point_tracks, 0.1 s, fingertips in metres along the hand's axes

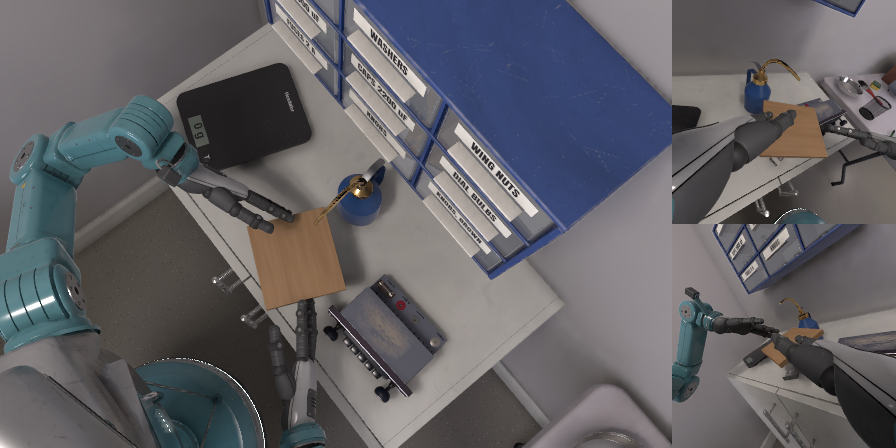R -121 198 961, -76 -42 49, 58 -78 23, 48, tips 69 88 86, 34 145 94, 7 156 99. L -162 32 961, 5 94 34, -81 23 -53, 48, tips 68 -88 86, 34 -145 95, 5 -157 98. Camera 1084, 0 -25 -97
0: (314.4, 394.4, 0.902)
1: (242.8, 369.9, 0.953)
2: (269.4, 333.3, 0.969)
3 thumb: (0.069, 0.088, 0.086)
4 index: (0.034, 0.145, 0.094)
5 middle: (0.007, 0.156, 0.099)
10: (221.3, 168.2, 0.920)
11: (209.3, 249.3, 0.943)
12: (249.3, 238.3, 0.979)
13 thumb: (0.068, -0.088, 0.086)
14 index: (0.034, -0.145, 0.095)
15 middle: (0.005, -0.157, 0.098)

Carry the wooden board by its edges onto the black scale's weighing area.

0: (302.5, 354.4, 0.925)
1: (232.4, 335.8, 0.976)
2: (256.2, 300.2, 0.991)
3 thumb: (0.070, 0.087, 0.087)
4 index: (0.035, 0.146, 0.093)
5 middle: (0.010, 0.153, 0.102)
10: (209.3, 144.1, 0.942)
11: (201.4, 222.8, 0.968)
12: (232.4, 215.6, 0.996)
13 thumb: (0.069, -0.087, 0.086)
14 index: (0.034, -0.146, 0.093)
15 middle: (0.015, -0.147, 0.109)
